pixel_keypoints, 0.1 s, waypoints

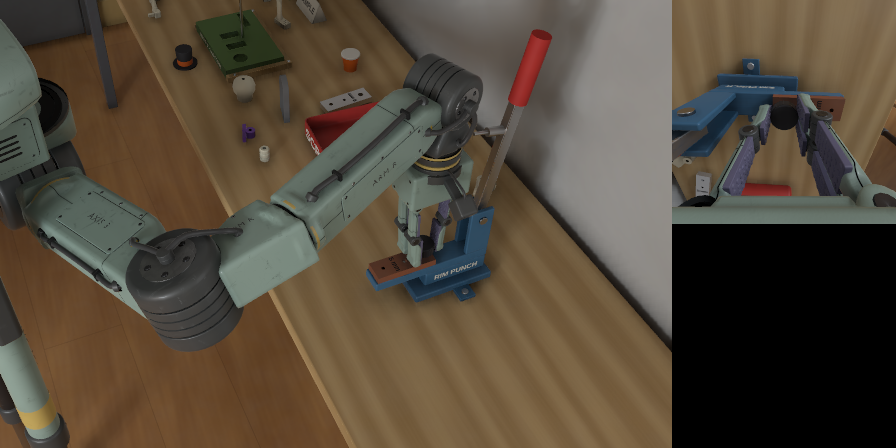R 116 23 1159, -2 70 71, -90 30 -32, 28. Base. Camera 927, 1 -70 -71

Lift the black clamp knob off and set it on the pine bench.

R594422498588507503583538493 B500500500
